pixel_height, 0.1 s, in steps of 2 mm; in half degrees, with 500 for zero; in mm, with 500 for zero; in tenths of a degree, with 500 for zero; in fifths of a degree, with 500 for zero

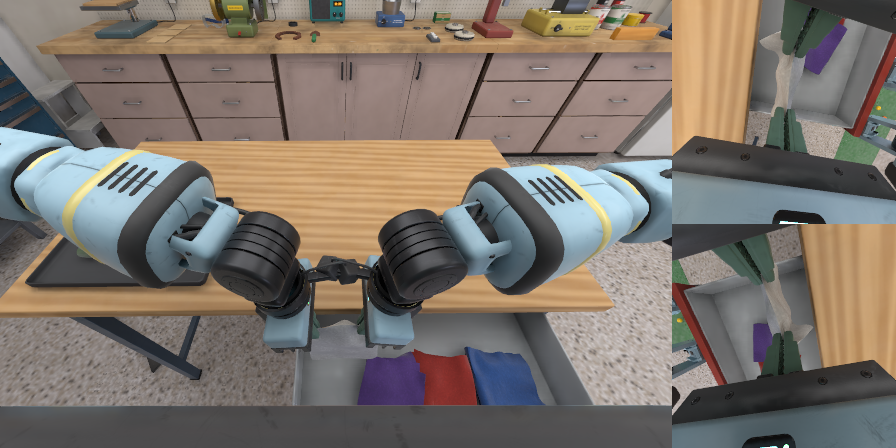R 47 424 155, -19 98 2, 1 -1 100, 3. L -39 426 149, 19 98 -1, -1 0 -100, 3. Base. Head 0 49. Camera 1361, 0 75 66, 100 0 0

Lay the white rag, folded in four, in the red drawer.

R362328459500500500497 L311331458500500500497
